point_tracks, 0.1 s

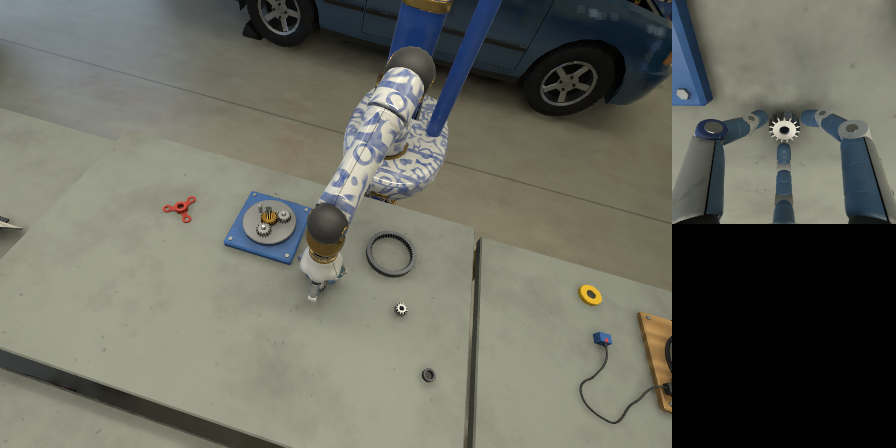R -41 140 813, -11 56 82, 71 62 -33, 45, tips 0 -30 147, 26 15 147, -27 15 146. Base. Camera 774, 11 -56 -82
0: (321.3, 257.6, 0.714)
1: (308.4, 272.2, 0.824)
2: (327.2, 290.7, 0.802)
3: (0.000, -0.030, 0.147)
4: (0.026, 0.015, 0.147)
5: (-0.027, 0.015, 0.146)
base: (0.000, 0.000, 0.000)

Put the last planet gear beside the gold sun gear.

0: (321.7, 257.8, 0.716)
1: (309.9, 273.5, 0.824)
2: (326.2, 289.5, 0.805)
3: (0.000, -0.025, 0.147)
4: (0.022, 0.012, 0.147)
5: (-0.023, 0.014, 0.146)
